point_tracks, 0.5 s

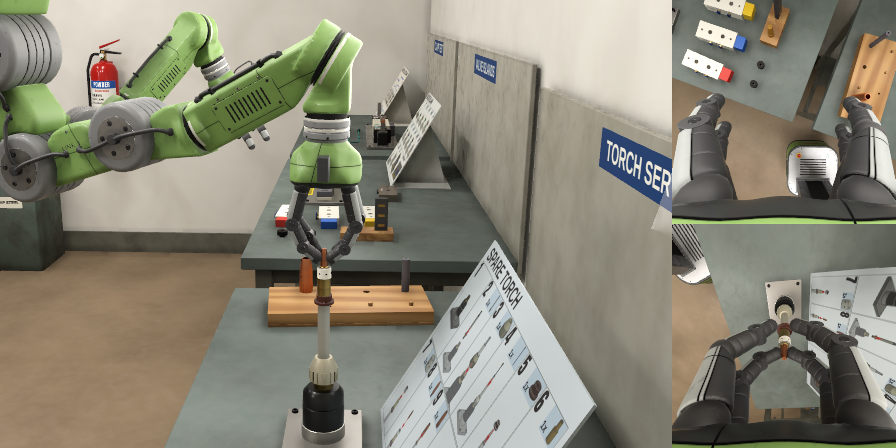R -14 35 1046, -2 96 26, 100 3 -7, 13, tips 18 -14 147, 18 15 147, -18 10 145, -18 -10 145. L -191 -201 1756, 43 82 37, 30 25 -92, 126, tips 18 74 147, 18 -74 147, -18 -74 147, -18 74 147. Base. Camera 1363, 1 -97 -26
0: (325.4, 160.5, 1.014)
1: (312.0, 248.6, 1.047)
2: (336.6, 249.5, 1.045)
3: (0.018, -0.014, 0.147)
4: (0.018, 0.015, 0.147)
5: (-0.018, 0.010, 0.145)
6: (-0.018, -0.010, 0.145)
10: (224.0, 86.1, 1.711)
11: (256.7, 138.6, 1.689)
12: (243.4, 128.9, 1.823)
13: (0.018, 0.074, 0.147)
14: (0.018, -0.074, 0.147)
15: (-0.018, -0.074, 0.147)
16: (-0.018, 0.074, 0.147)
base: (0.000, 0.000, 0.000)

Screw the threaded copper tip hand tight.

0: (330.5, 160.4, 1.013)
1: (318.7, 247.3, 1.051)
2: (340.4, 250.9, 1.037)
5: (-0.018, -0.006, 0.137)
6: (-0.018, 0.006, 0.137)
10: (223.9, 86.0, 1.711)
11: (256.6, 138.5, 1.688)
12: (243.4, 128.8, 1.822)
